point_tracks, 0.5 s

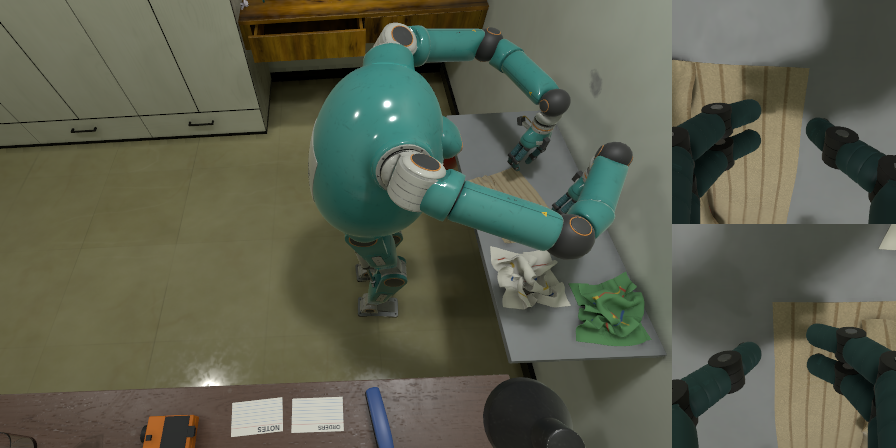R 673 -35 1104, 4 53 85, -93 32 -16, 30, tips 0 -24 145, 12 23 146, -12 23 146. L 596 -197 1209, 4 54 84, 93 -33 16, 30, tips 0 24 145, 12 -23 147, -12 -24 146. Base. Camera 1840, -5 -53 -85
0: (587.5, 185.5, 1.002)
1: (572.9, 208.1, 1.108)
2: (558.6, 213.6, 1.100)
3: (0.000, -0.024, 0.145)
4: (0.012, 0.023, 0.146)
5: (-0.012, 0.023, 0.146)
10: (536.7, 133.5, 1.108)
11: (528.3, 159.0, 1.213)
12: (514.9, 163.8, 1.205)
13: (0.000, 0.024, 0.145)
14: (0.012, -0.023, 0.147)
15: (-0.012, -0.024, 0.146)
base: (0.000, 0.000, 0.000)

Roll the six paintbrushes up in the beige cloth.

0: (585.2, 186.9, 1.007)
1: (571.1, 209.3, 1.113)
2: (556.6, 214.8, 1.105)
3: (0.000, -0.025, 0.145)
5: (-0.012, 0.024, 0.146)
10: (535.6, 134.8, 1.112)
11: (527.3, 160.1, 1.217)
12: (513.9, 164.8, 1.209)
13: (0.000, 0.024, 0.146)
14: (0.012, -0.024, 0.147)
